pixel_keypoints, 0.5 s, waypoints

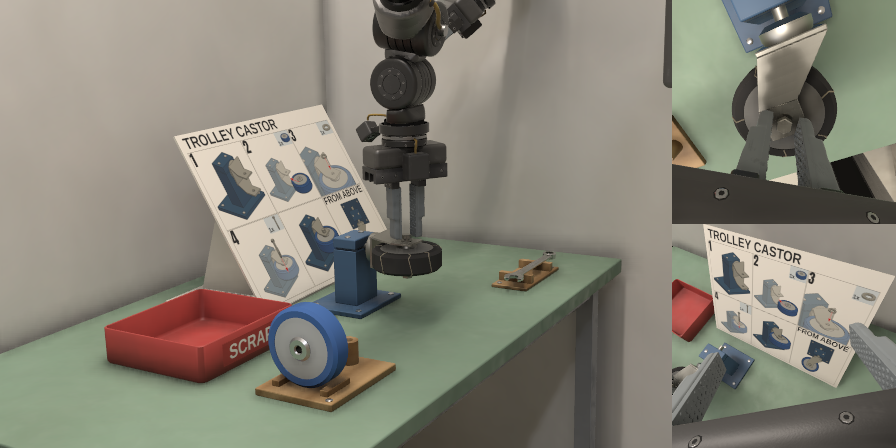R 125 -287 1688, -75 66 9, -11 -27 96, 110. L 100 7 1457, 3 97 22, 92 -12 37, 21. Base. Camera 472, -4 -97 -22

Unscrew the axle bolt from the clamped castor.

R629166500 L567382500579509486558503515 B500500500
